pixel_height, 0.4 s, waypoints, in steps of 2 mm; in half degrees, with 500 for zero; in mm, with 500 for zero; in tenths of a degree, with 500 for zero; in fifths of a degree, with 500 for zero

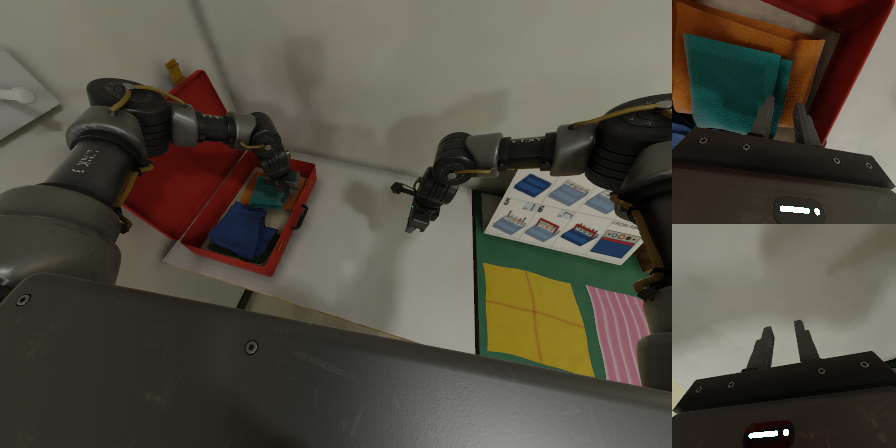R 233 602 374, -1 99 11, 34 -10 94, 30. L -174 627 534, -2 96 29, 98 7 -17, 28. Base. Head 10 58. Camera 1499, 0 85 53, 100 0 0

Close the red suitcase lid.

R409223448 L281174476500504508500 B500500500
